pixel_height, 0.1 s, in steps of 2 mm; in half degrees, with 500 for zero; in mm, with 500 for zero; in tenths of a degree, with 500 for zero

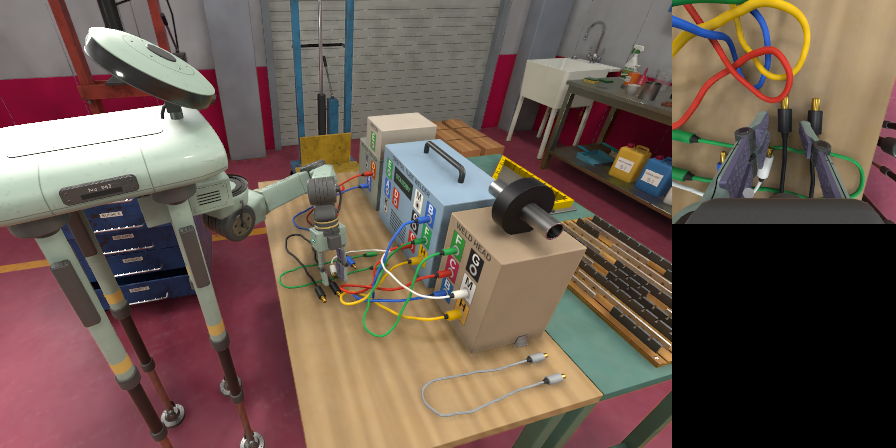R -4 680 727, 12 97 -23, -90 0 -45, 39. Base. Camera 1549, 0 57 82, 100 0 0

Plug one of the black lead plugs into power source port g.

R333277431500500500500 B500500500
